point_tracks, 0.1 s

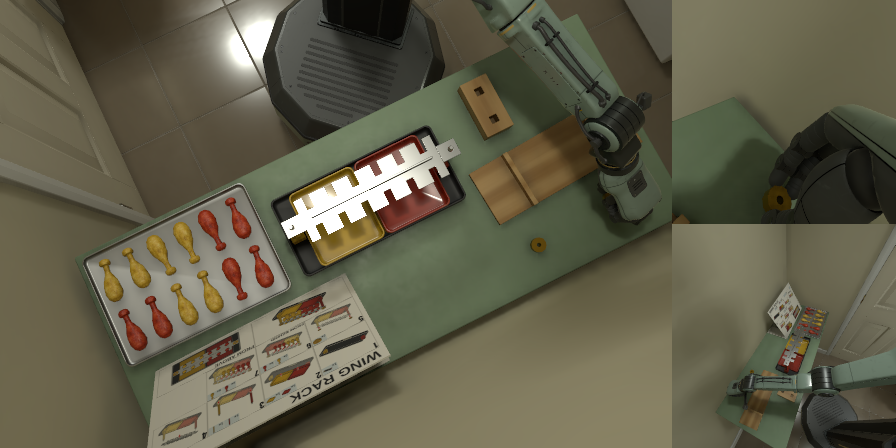R 537 -53 1144, 2 11 99, 67 74 -10, 22, tips 20 36 149, 31 77 150, 8 76 150, -13 48 74. Base. Camera 2028, -1 -12 -99
0: (642.8, 184.4, 1.025)
1: (604.2, 187.6, 1.146)
2: (619.6, 203.4, 1.142)
3: (0.020, 0.036, 0.149)
4: (0.031, 0.077, 0.150)
5: (0.008, 0.076, 0.150)
6: (-0.013, 0.048, 0.074)
base: (0.000, 0.000, 0.000)

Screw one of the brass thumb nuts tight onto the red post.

0: (646.1, 183.4, 1.014)
1: (609.5, 189.5, 1.135)
2: (619.5, 199.7, 1.132)
3: (0.020, 0.046, 0.146)
4: (0.030, 0.072, 0.149)
5: (0.008, 0.071, 0.148)
6: (-0.013, 0.049, 0.071)
